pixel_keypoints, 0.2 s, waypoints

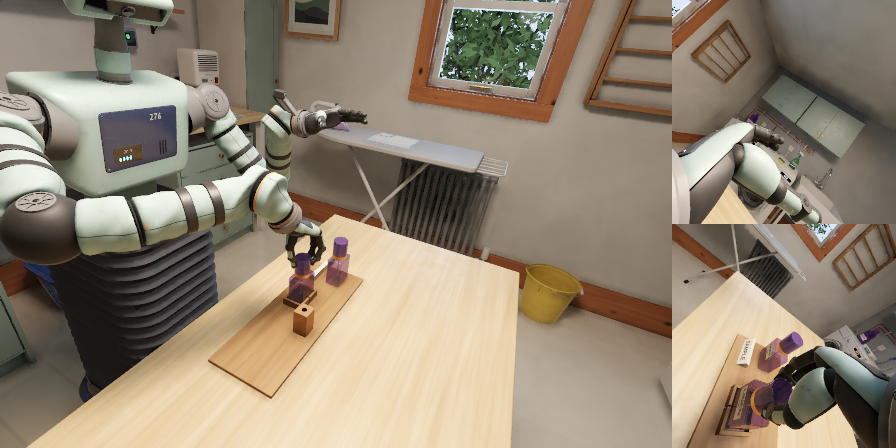R -68 77 717, -8 89 45, 81 -21 55, 25, tips 13 17 104, 19 55 105, 4 54 105. L 16 -223 737, 42 39 -82, -90 29 -32, 81, tips 13 10 103, 18 -89 104, 3 -89 105. Camera 518, 10 -88 -46

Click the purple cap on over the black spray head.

R470484507461563512473556501t503534488i498482493m501484493 L485336500486353500527341500
